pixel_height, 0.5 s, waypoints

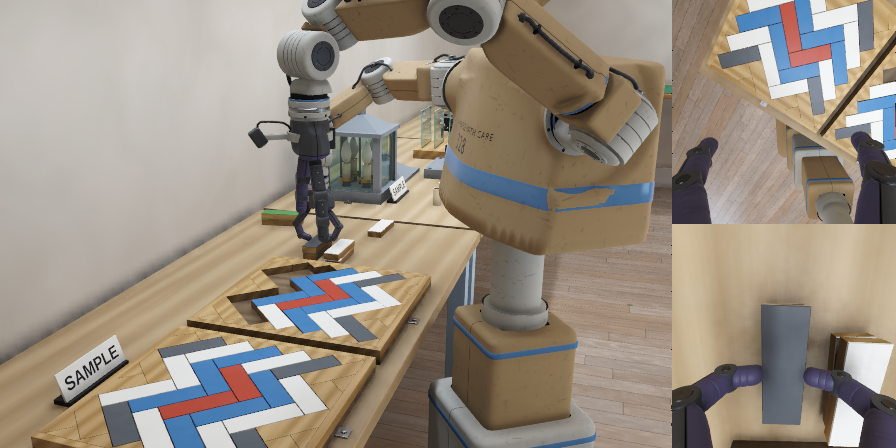R -53 608 1804, 0 100 0, 93 0 -36, 35, tips 0 -26 130, 0 25 130. L -39 308 1028, 0 100 0, -25 0 97, 126, tips 0 75 146, 0 -74 147. Base. Camera 638, 0 30 96, 100 1 0

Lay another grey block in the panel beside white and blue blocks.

R317238040500500500484t500504499i500493498 L311217330500500500500 B500500500
